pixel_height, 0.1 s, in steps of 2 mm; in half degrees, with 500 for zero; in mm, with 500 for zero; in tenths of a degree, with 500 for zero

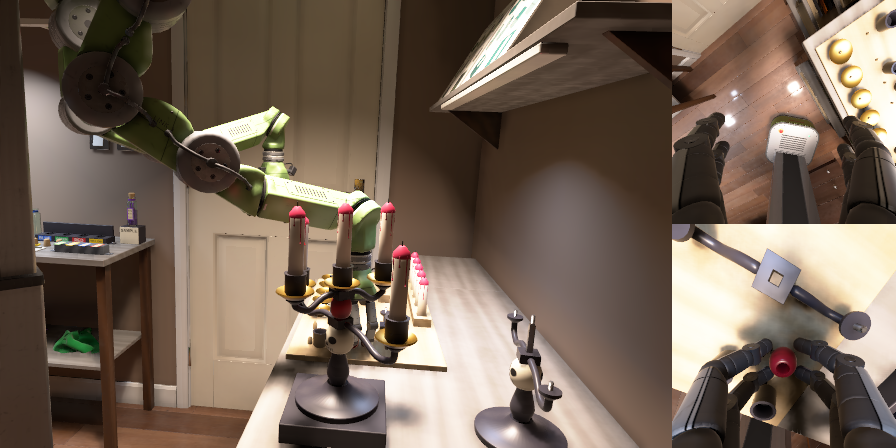R 50 386 889, 0 100 0, 42 0 -91, 23, tips 18 -20 146, 18 19 147, -18 20 146, -18 -20 146. L -174 206 1310, 0 100 0, 77 0 -64, 126, tips 18 74 147, 18 -74 147, -18 -74 147, -18 74 147. Base. Camera 1217, 1 17 99, 100 -4 0

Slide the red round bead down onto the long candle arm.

R351337416500500500492t500504500i500495500m500495500r500504500 L271213506 B500500500
